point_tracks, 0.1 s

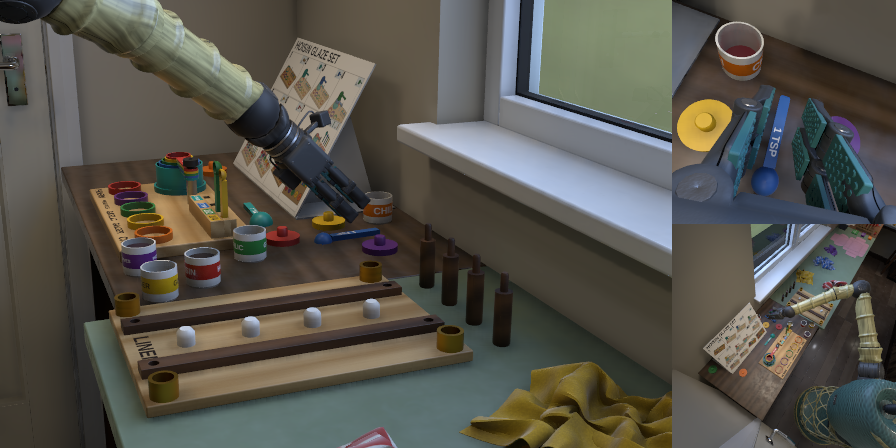R 19 -37 1558, 64 59 48, 40 27 -87, 29. Base. Camera 497, 0 -95 -30
0: (298.1, 154.4, 1.500)
1: (340.6, 196.9, 1.580)
2: (353.2, 204.5, 1.537)
base: (0.000, 0.000, 0.000)

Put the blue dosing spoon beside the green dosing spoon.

0: (298.0, 154.5, 1.500)
1: (340.7, 196.8, 1.580)
2: (353.3, 204.4, 1.537)
